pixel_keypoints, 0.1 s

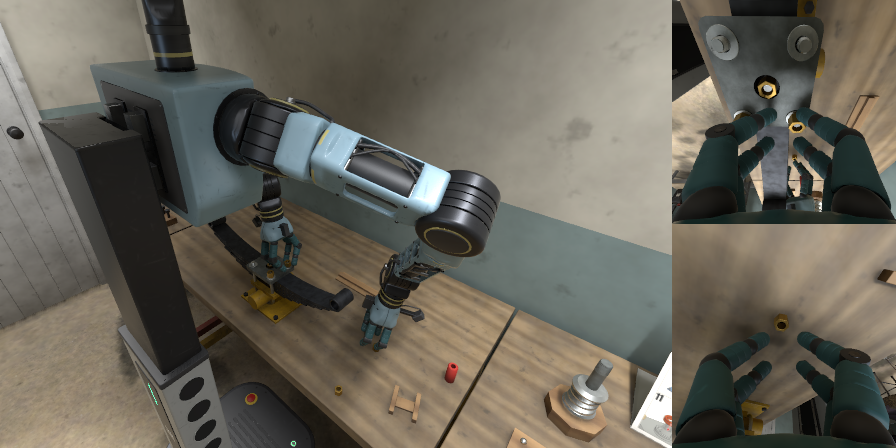R 88 282 859, -27 80 53, -14 51 -85, 28, tips 18 -22 131, 19 22 130, -19 22 131, -19 -22 131. L -143 107 944, 16 91 37, 66 -38 65, 19, tips 19 20 131, 19 -15 130, -19 -19 131, -19 19 131. Base. Camera 740, 2 -85 -52

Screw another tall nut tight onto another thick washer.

R550616501534653504533678497i500500500m500500500r500500500 L443498497458552499445563493t500498499i500498500m500501500r500499500 B500500500
